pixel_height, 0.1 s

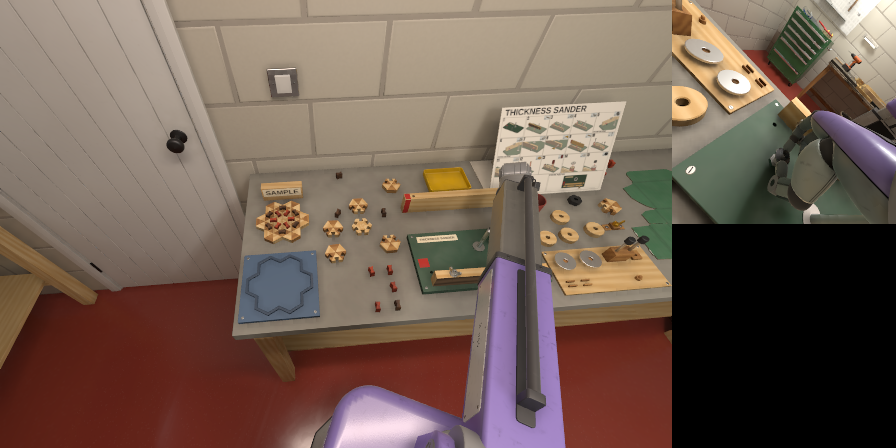R 534 795 517, 0 100 0, 27 0 -96, 1, tips 18 32 104, 19 62 104, 7 32 77, -8 29 71, -17 30 62. Base. Camera 831, 0 80 60, 100 0 0

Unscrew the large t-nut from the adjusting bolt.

R510246034500492500499t500502499i501495498m500500499r500500497l501501500 B500500500
